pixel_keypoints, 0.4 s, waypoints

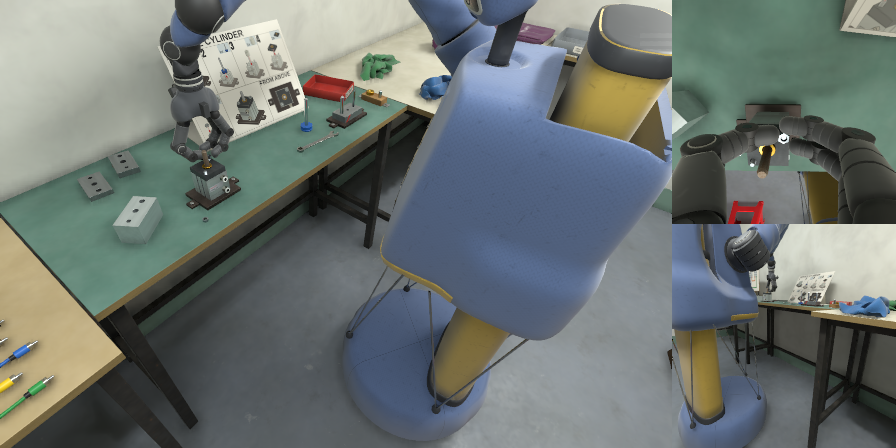R -330 -175 925, -5 73 69, 66 -50 57, 5, tips 0 -17 160, 15 4 156, -15 17 162. Base. Camera 1420, 4 -72 -69

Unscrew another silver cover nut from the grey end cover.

R363330501366396508379396495t500498499i500512504m500500499 B500500500
